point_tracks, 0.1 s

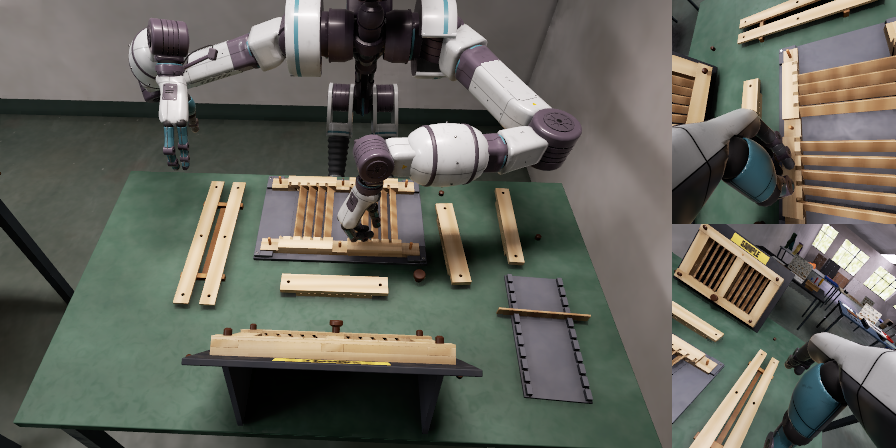R -375 -202 1187, 0 65 76, -3 76 -65, 119, tips 21 -14 152, 30 130 154, 6 130 155. L 92 7 1240, 48 41 78, 75 -65 -12, 9, tips 21 -43 154, 34 -73 155, 10 -72 154. Base. Camera 1055, 0 -65 -76
0: (175.0, 103.4, 1.096)
1: (193.5, 126.1, 1.232)
2: (180.5, 161.8, 1.142)
3: (0.021, -0.014, 0.152)
4: (0.030, 0.130, 0.154)
5: (0.006, 0.130, 0.155)
10: (349.2, 206.0, 1.147)
11: (373.9, 222.2, 1.239)
12: (365.7, 229.3, 1.242)
13: (0.021, -0.043, 0.154)
14: (0.034, -0.073, 0.155)
15: (0.010, -0.072, 0.154)
base: (0.000, 0.000, 0.000)

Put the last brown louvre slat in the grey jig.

0: (175.0, 103.5, 1.096)
1: (193.5, 126.1, 1.232)
2: (180.5, 161.9, 1.142)
3: (0.021, -0.013, 0.152)
10: (378.0, 216.6, 1.121)
11: (397.1, 231.0, 1.220)
12: (389.4, 239.0, 1.220)
13: (0.021, -0.044, 0.154)
